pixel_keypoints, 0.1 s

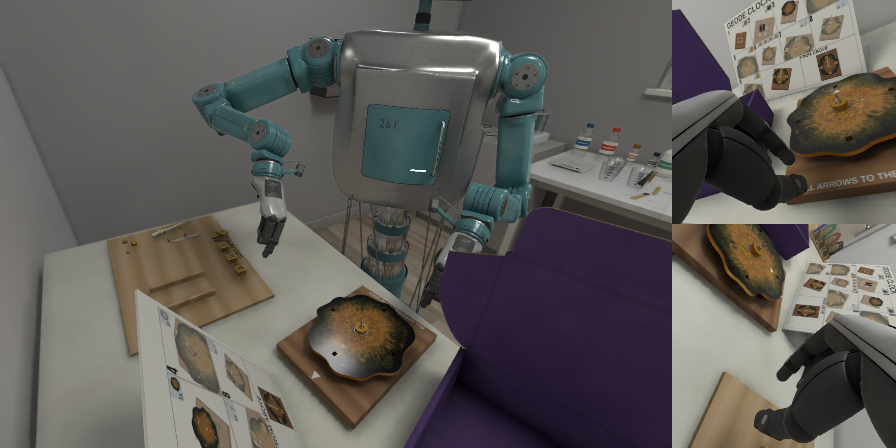R -151 43 661, -33 87 36, 38 47 -80, 22, tips 15 21 125, 15 72 126, 6 43 74. L 171 140 597, -39 86 35, 34 -22 92, 5, tips 15 -32 124, 16 -61 125, 6 -44 75. Base. Camera 1288, 5 -86 -50

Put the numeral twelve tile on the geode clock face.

R426442564408511542411522554t500501500i500500500m500500500 L622530500589603504588614496t500500500i500500500m500500500 B500500500
